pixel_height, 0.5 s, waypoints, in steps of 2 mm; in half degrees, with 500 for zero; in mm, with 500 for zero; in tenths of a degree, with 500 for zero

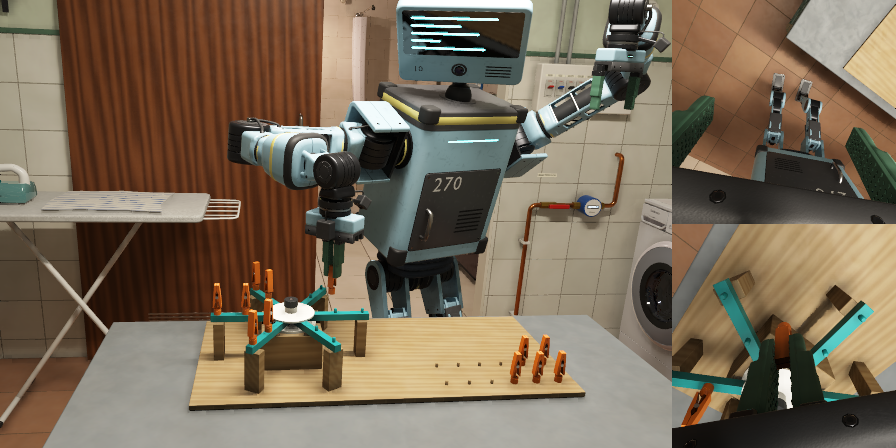R 10 414 1115, 0 100 0, 86 0 -51, 11. L 639 72 1355, 0 100 0, -88 0 -48, 110. Base. Camera 1445, 1 27 96, 100 -4 0

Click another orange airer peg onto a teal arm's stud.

R310264519500486500489 L612103687 B500500500
